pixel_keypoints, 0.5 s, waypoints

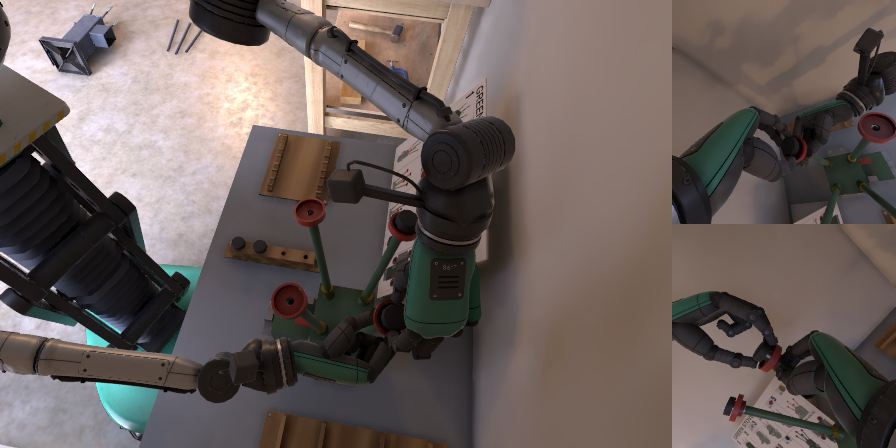R 69 114 555, 65 -68 34, 75 65 -13, 0, tips 17 48 121, 24 54 126, 6 45 120, -10 43 56, -22 42 51. L 76 105 500, -13 34 93, -6 -94 33, 26, tips 15 -27 124, 25 -72 127, 5 -65 125, -10 -43 56, -22 -42 51. Base. Camera 883, 2 -49 -87

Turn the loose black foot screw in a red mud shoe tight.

R485754492541633492552650492t504534479i494477489m498491494r500500500l500500500 L595606495544611488577656505t500503500i499502498m501495501r500502508l500502506 B500500500
